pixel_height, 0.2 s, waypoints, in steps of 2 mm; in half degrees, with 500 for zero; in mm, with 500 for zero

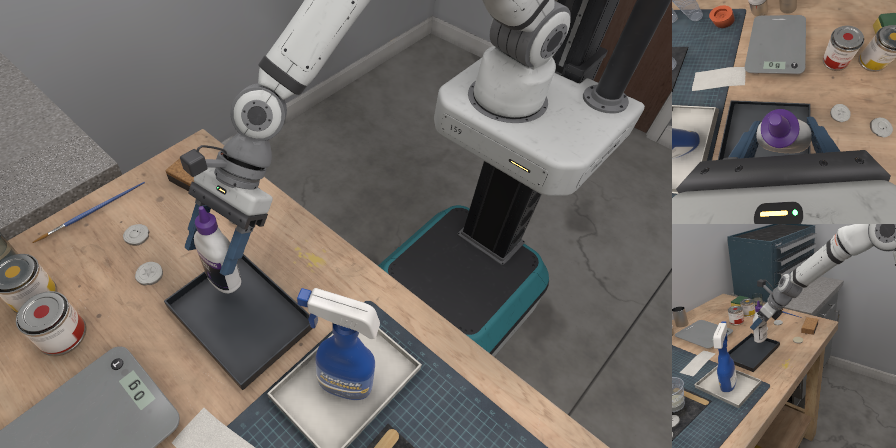R -190 621 445, -38 78 -50, -80 0 60, 64. Camera 1644, 0 78 63, 100 1 0

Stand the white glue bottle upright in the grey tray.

R219275506500493500490
